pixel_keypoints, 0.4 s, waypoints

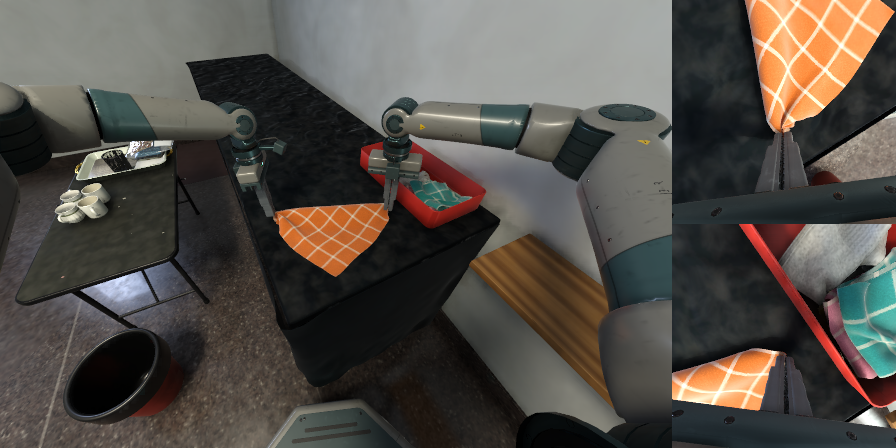R 158 -56 726, 5 70 71, 95 18 -24, 2. L -193 -38 708, 10 72 68, 6 68 -73, 2. Base. Head -6 46. Camera 521, 0 -69 -72

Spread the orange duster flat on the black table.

R556420501549470500553471503 L420427501433485497434475506 B500500500
